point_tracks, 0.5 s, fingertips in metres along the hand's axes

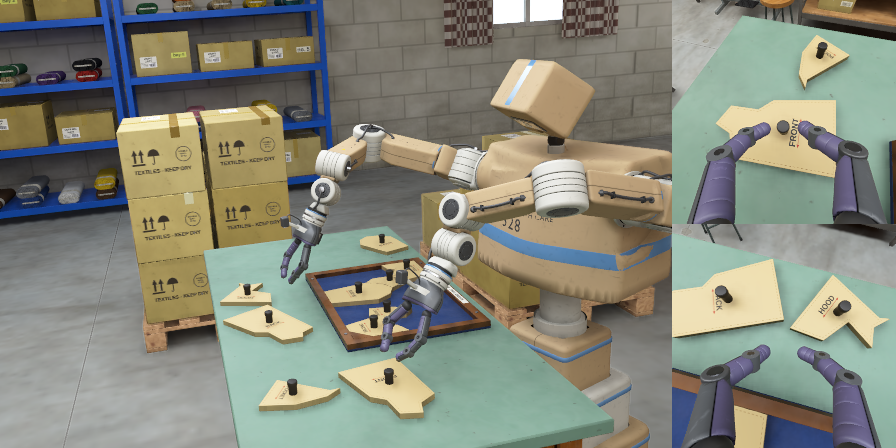R -122 132 1771, -41 91 2, -45 -22 87, 31, tips 0 -24 146, 0 24 146. L 112 243 1332, -52 84 -15, -55 -19 81, 31, tips 0 24 146, 0 -23 147. Base. Camera 1508, -7 -96 -28
0: (306.8, 231.9, 1.769)
1: (291.5, 277.3, 1.749)
2: (283.8, 271.6, 1.793)
3 thumb: (0.000, -0.024, 0.146)
4 index: (0.000, 0.024, 0.146)
10: (423.7, 295.3, 1.350)
11: (384.8, 344.1, 1.353)
12: (401.0, 353.1, 1.311)
13 thumb: (0.000, 0.024, 0.146)
14 index: (0.000, -0.023, 0.147)
base: (0.000, 0.000, 0.000)

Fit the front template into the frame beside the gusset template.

0: (271.7, 228.8, 1.829)
1: (256.5, 272.3, 1.802)
2: (248.0, 267.2, 1.844)
10: (423.8, 295.0, 1.350)
11: (384.8, 343.8, 1.353)
12: (401.1, 352.9, 1.311)
14 index: (0.000, -0.023, 0.146)
